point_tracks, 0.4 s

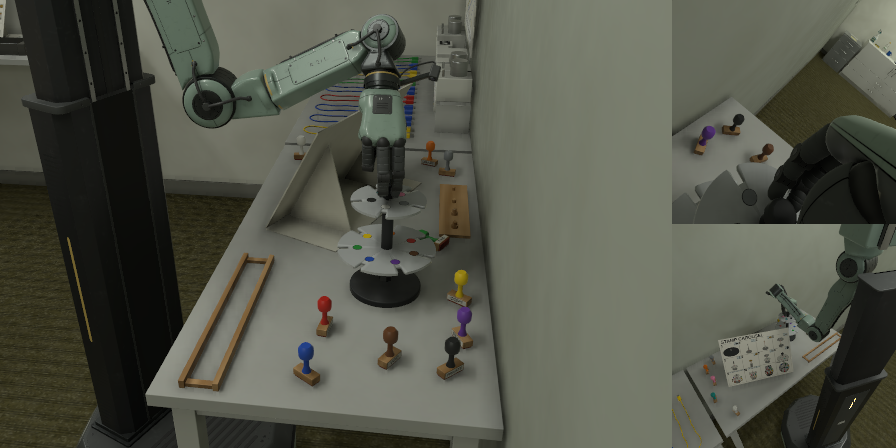R 96 -76 1196, 0 88 47, -7 47 -88, 27, tips 20 33 149, 32 79 150, 9 80 150, -13 52 67. Base. Camera 728, 0 -88 -47
0: (390.6, 118.3, 1.139)
1: (387.8, 176.1, 1.217)
2: (387.7, 187.0, 1.175)
3: (0.020, 0.033, 0.149)
4: (0.032, 0.079, 0.150)
5: (0.009, 0.080, 0.150)
6: (-0.013, 0.052, 0.067)
base: (0.000, 0.000, 0.000)

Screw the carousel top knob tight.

0: (390.6, 118.4, 1.139)
1: (387.7, 175.1, 1.221)
2: (387.7, 188.0, 1.171)
3: (0.020, 0.030, 0.149)
4: (0.031, 0.084, 0.150)
5: (0.009, 0.084, 0.150)
6: (-0.013, 0.050, 0.070)
